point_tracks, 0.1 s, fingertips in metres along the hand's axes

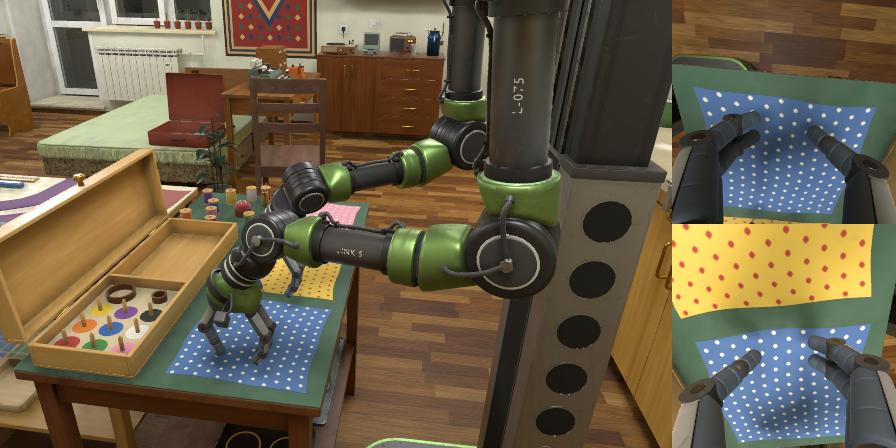R -129 129 1055, -1 91 42, 98 9 -17, 50, tips 0 -34 145, 12 34 146, -12 34 146. L -166 215 866, -1 91 42, -99 -8 14, 50, tips 0 34 145, 12 -34 147, -12 -34 147. Base. Camera 1371, 1 -91 -42
0: (270.5, 233.1, 1.004)
1: (256.8, 282.9, 1.061)
2: (289.2, 286.7, 1.049)
3 thumb: (0.000, -0.034, 0.145)
4 index: (0.012, 0.034, 0.146)
5 middle: (-0.012, 0.034, 0.146)
10: (232.7, 288.7, 0.816)
11: (218.2, 346.3, 0.871)
12: (257.7, 350.9, 0.861)
13 thumb: (0.000, 0.034, 0.145)
14 index: (0.012, -0.034, 0.147)
15 middle: (-0.012, -0.034, 0.147)
base: (0.000, 0.000, 0.000)

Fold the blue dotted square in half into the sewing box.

0: (266.7, 239.8, 1.004)
1: (253.4, 289.4, 1.060)
2: (285.5, 293.0, 1.049)
3 thumb: (0.000, -0.034, 0.146)
4 index: (0.012, 0.033, 0.146)
5 middle: (-0.012, 0.033, 0.146)
10: (229.9, 294.3, 0.825)
11: (215.8, 350.8, 0.881)
12: (254.2, 355.8, 0.870)
15 middle: (-0.012, -0.033, 0.147)
